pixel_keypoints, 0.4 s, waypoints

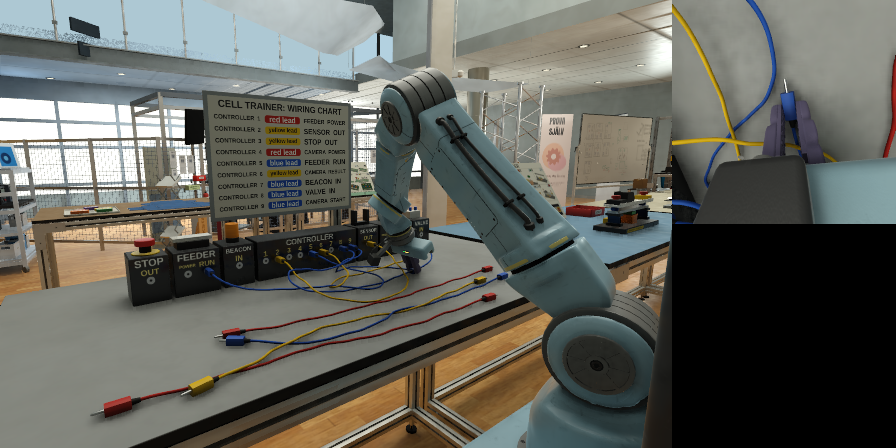R 195 110 981, 35 83 44, 63 13 -76, 13. Base. Camera 293, -1 -99 -17

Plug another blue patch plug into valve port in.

R568479495572536498579538512
